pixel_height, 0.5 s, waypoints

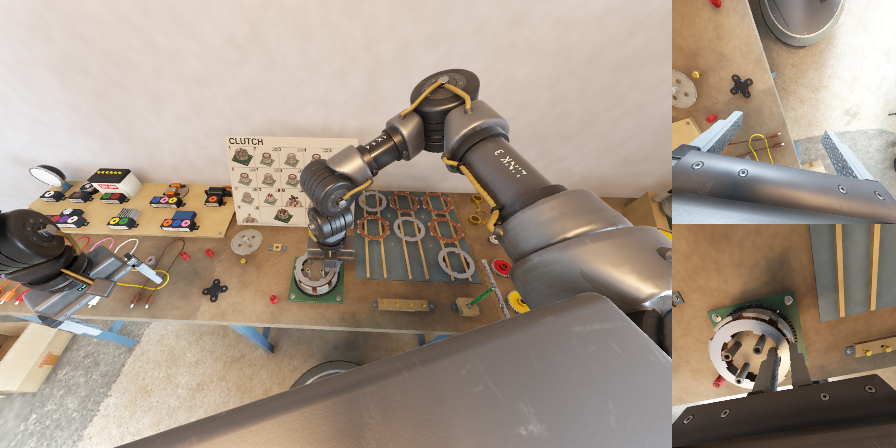R -11 556 293, 0 100 0, 100 0 -4, 16. L -420 447 157, 0 100 0, -53 0 -85, 110. Base. Head -15 51. Camera 639, 0 78 62, 100 0 0

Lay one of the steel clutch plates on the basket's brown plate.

R331266080500500500515 L125300192 B500500500
